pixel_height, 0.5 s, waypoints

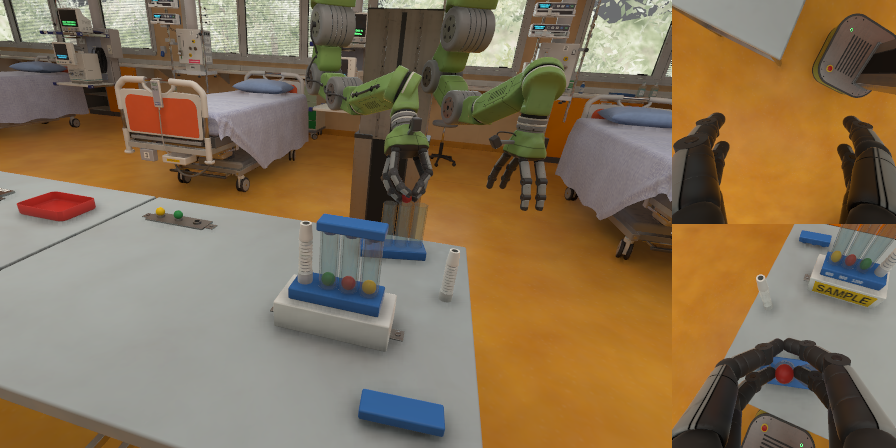R 170 260 747, 6 81 -59, -99 0 -10, 0, tips 18 -6 146, 18 7 146, -18 18 147, -18 -18 146. L 438 278 831, -1 100 -1, -13 1 99, 126, tips 18 74 147, 18 -74 147, -18 -74 147, -18 74 147. Base. Camera 415, 2 41 91, 100 -5 0

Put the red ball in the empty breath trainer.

R408192155500501499537t500478501i500522501m500508500r500492500 L512192137500500500500 B500500500
